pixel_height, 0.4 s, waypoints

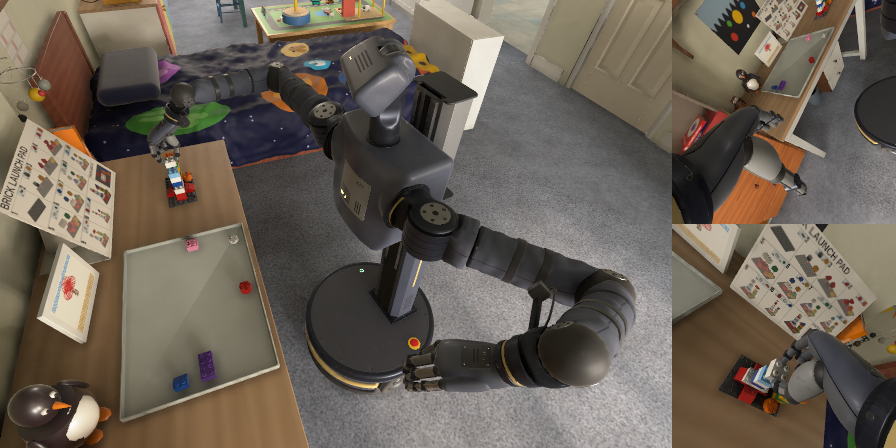R -535 750 958, 0 100 0, -92 0 -38, 14, tips 16 27 124, 17 66 125, 7 45 63, -10 43 56, -22 42 51. L 194 618 222, 0 100 0, 96 0 -27, 96, tips 15 12 123, 21 -106 124, 4 -106 125, -13 -107 122, -28 -104 102. Base. Camera 902, 1 74 67, 100 -2 0

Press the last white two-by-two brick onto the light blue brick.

R168158150501499500486t505534486i504468485m500500500r500500500l500500500 L445374284 B500500500
